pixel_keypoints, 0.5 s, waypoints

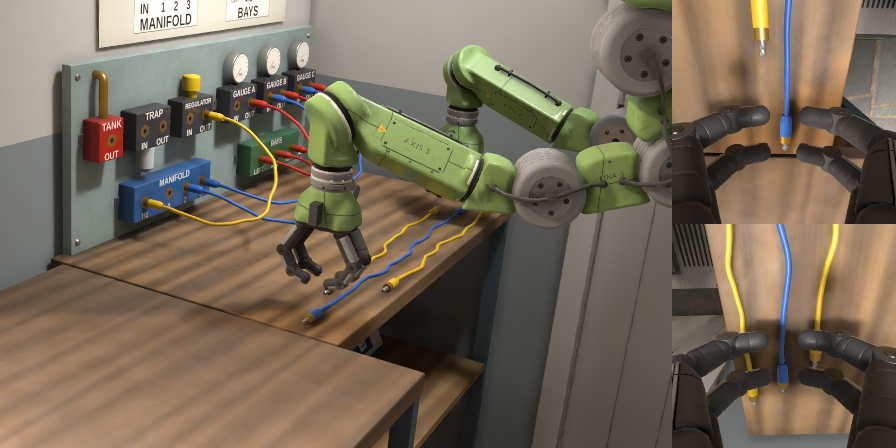R 225 -51 1887, -9 94 32, -89 -22 40, 22, tips 18 -19 131, 18 19 131, -18 20 131, -18 -19 131. L -20 87 1416, -9 94 32, 89 22 -40, 22, tips 18 19 131, 18 -19 131, -18 -19 131, -18 19 131. Base. Camera 589, 9 -94 -32

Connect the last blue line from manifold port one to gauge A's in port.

R623394522628484521606476522i500501500m500500500r500500500 L491510508499630507471619508t500500500i500500500m500500500r500500500 B500500500
